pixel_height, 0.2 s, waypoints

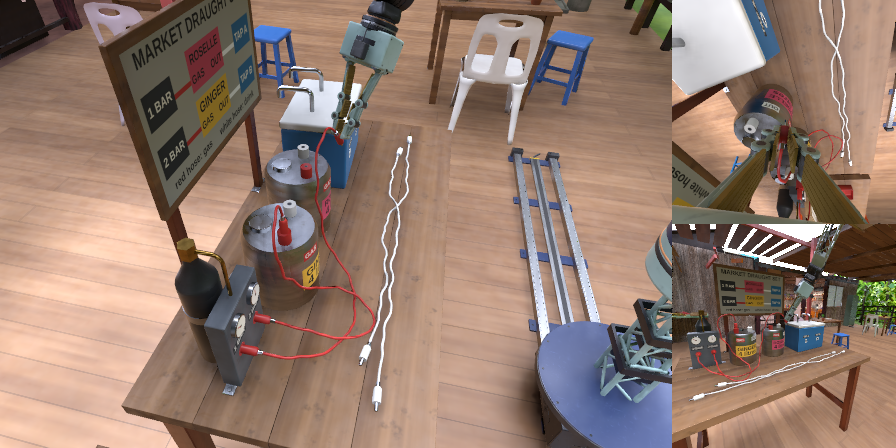R 23 560 966, -33 88 -34, 79 6 -61, 15. Camera 851, 1 68 73, 100 -1 0

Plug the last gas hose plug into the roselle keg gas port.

R330128305481503513485
